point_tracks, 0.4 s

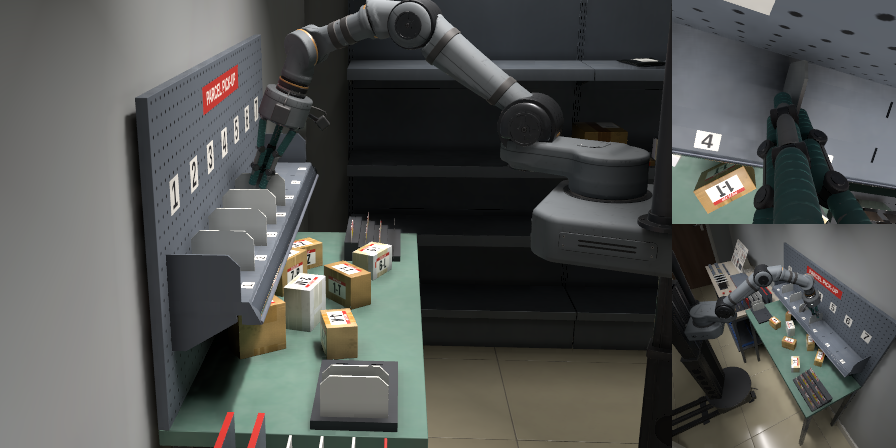R -162 -92 1888, -35 89 29, -77 -45 45, 10. Camera 706, -1 -96 -29
0: (276.8, 127.0, 1.853)
1: (263.4, 182.5, 1.881)
2: (252.8, 176.4, 1.895)

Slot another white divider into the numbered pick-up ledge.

0: (276.9, 126.8, 1.853)
1: (266.6, 184.2, 1.877)
2: (249.6, 174.3, 1.899)
